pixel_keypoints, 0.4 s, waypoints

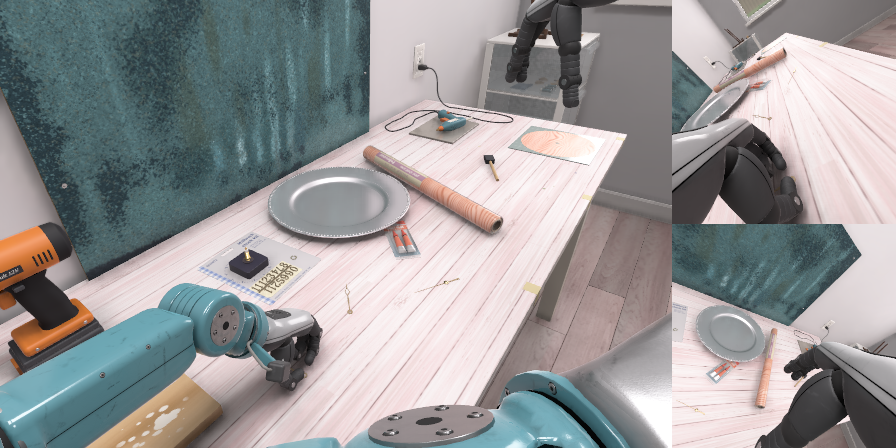R 258 -176 536, 4 84 54, -19 -53 83, 96, tips 15 -12 123, 21 106 124, 4 106 125. L -45 212 608, 19 85 49, -44 52 -74, 4, tips 18 -33 106, 18 -61 108, 6 -44 74. Camera 1254, -3 -84 -54

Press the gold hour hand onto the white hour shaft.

R726134500 L448631508463735504474712509t500500500i500500500m500500500
